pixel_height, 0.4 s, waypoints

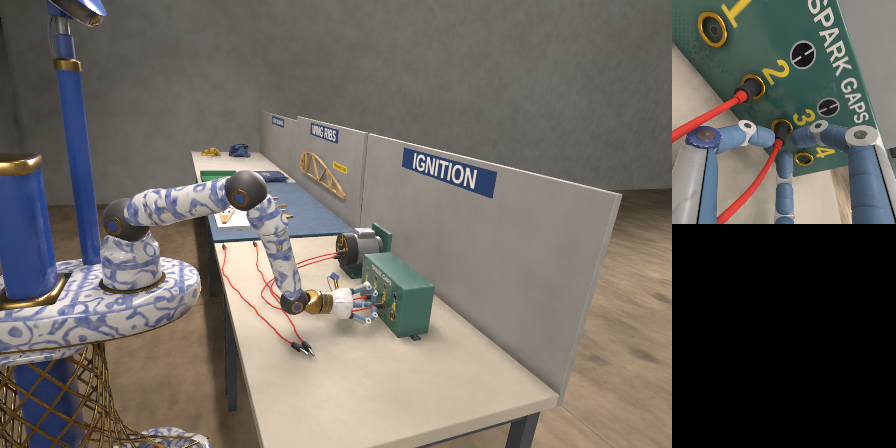R 153 569 1040, 92 18 35, 39 -48 -79, 19, tips 0 -19 131, 16 8 131, -14 9 131. Base. Camera 625, 2 30 95, 100 -7 0

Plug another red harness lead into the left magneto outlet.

R352290091492499519510t500496501i504503502m494503501 B500500500
